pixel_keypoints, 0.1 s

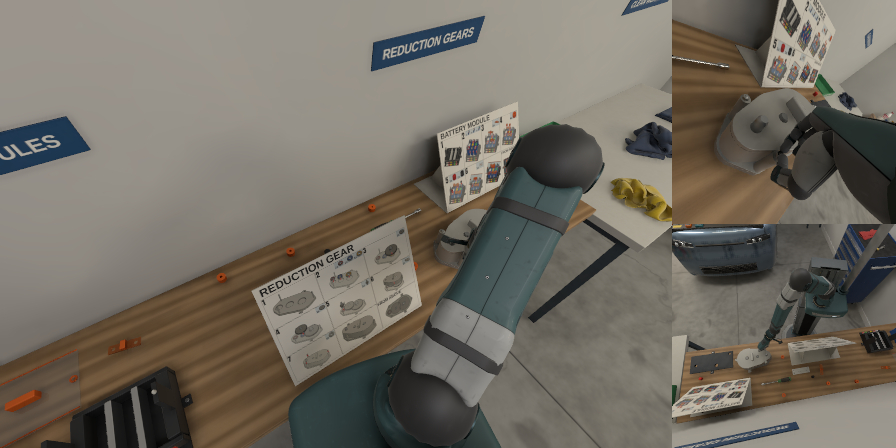R 407 91 938, 1 63 78, 55 -65 52, 0, tips 17 35 106, 19 55 108, 7 43 72. Base. Head -17 50. Camera 853, 0 -64 -76

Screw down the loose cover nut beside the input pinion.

R643507501628546500630539501t503498500i500502500m500500500 B500500500
